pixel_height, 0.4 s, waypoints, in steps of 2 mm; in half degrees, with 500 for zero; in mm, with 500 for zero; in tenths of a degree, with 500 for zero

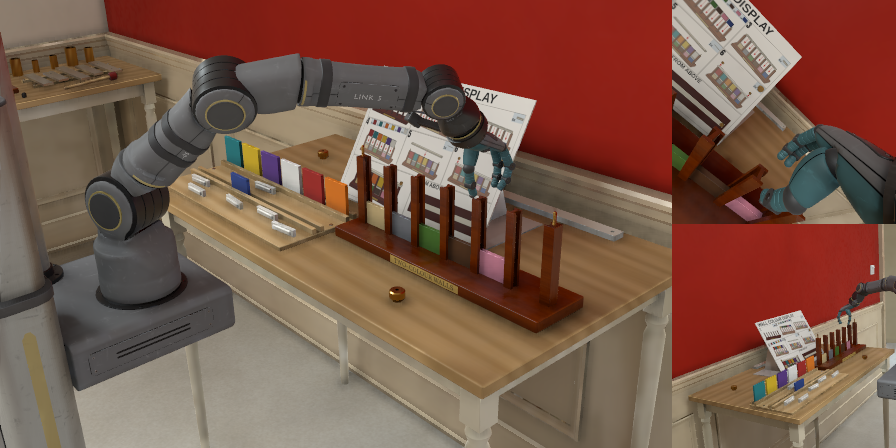R 222 496 1233, 1 100 5, 83 -4 55, 39, tips 12 13 104, 17 65 106, 3 66 105. Base. Camera 1461, -2 41 91, 100 5 0

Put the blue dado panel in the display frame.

R414145500499497500501t500500500i500500500m500501500 B500500500
